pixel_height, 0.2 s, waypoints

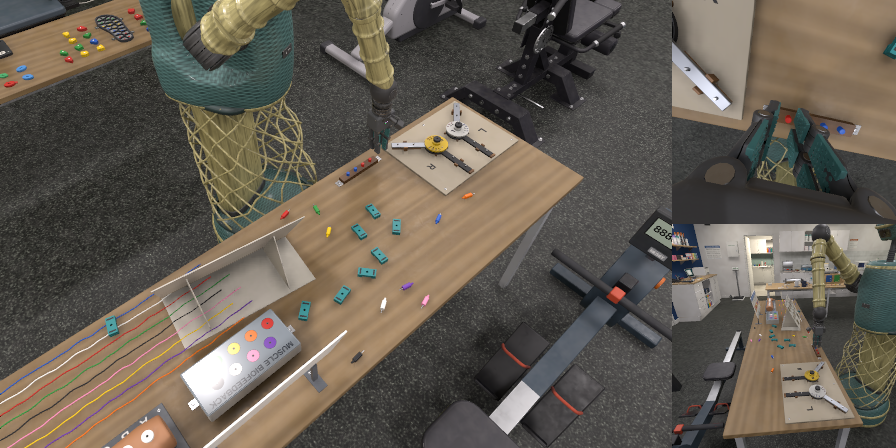R 155 1125 1223, 0 100 0, -79 0 -61, 22. Base. Camera 1232, 0 79 61, 100 0 0

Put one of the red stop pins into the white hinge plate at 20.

R374148089500493501500 B500500500
